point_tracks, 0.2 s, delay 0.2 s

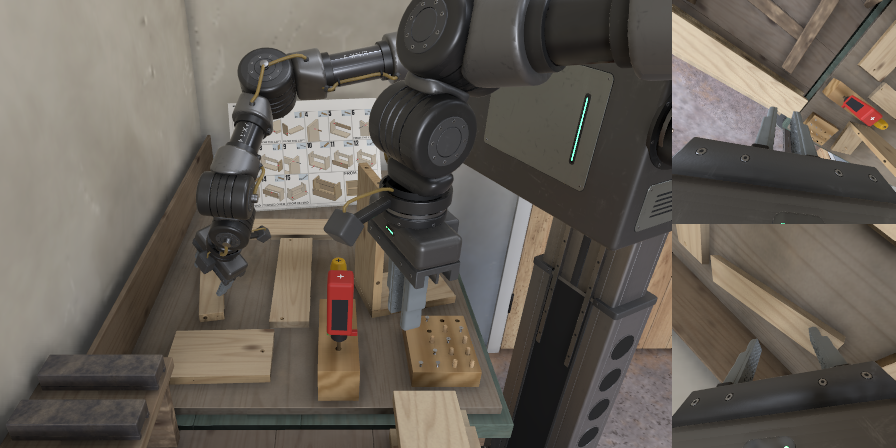R -261 108 1099, -37 52 77, 63 75 -20, 68. L 75 93 577, -1 86 51, -36 -48 80, 20. Base. Camera 741, 1 -86 -51
0: (221.7, 246.7, 1.007)
1: (197.7, 259.0, 1.108)
2: (222.4, 291.2, 1.090)
10: (412.2, 212.9, 0.516)
11: (395.0, 297.3, 0.593)
12: (411.8, 319.7, 0.561)
base: (0.000, 0.000, 0.000)

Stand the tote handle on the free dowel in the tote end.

0: (218.2, 243.8, 1.007)
1: (188.8, 266.6, 1.093)
2: (229.6, 279.4, 1.108)
10: (412.3, 213.1, 0.516)
11: (395.0, 297.4, 0.593)
12: (411.9, 319.8, 0.561)
